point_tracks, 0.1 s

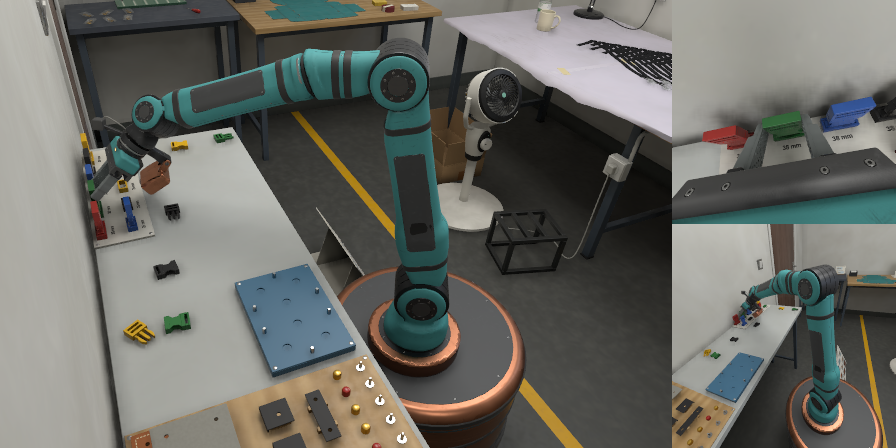R -555 -82 1248, -68 71 17, -41 -56 72, 46. Base. Camera 1632, 4 -80 -60
0: (127.5, 149.6, 1.228)
1: (96.9, 195.2, 1.224)
2: (94.3, 180.5, 1.272)
base: (0.000, 0.000, 0.000)

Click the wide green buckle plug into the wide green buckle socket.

0: (127.7, 149.9, 1.229)
1: (96.9, 194.3, 1.228)
2: (94.6, 181.9, 1.269)
